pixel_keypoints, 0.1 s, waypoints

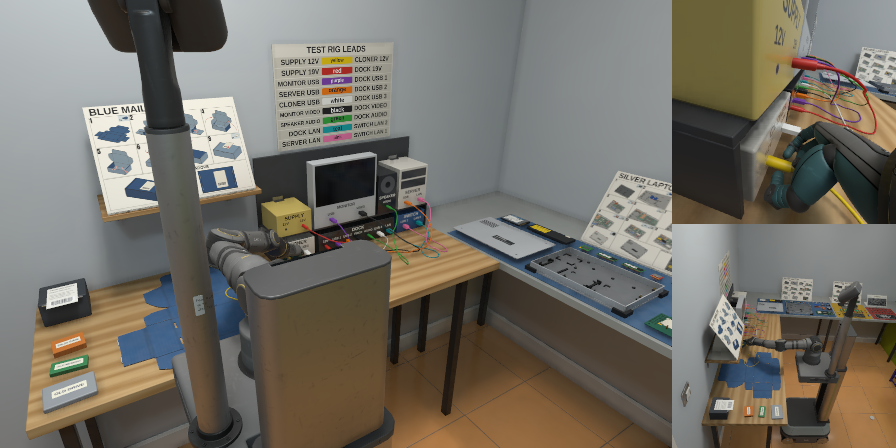R -165 127 1556, -22 54 81, 92 -16 36, 11, tips 14 22 90, 14 56 91, 5 36 60. Base. Camera 753, -1 -92 -40

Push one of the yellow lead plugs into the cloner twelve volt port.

R460518480449546479461543482t500500500i500500500m500500502 B500500500
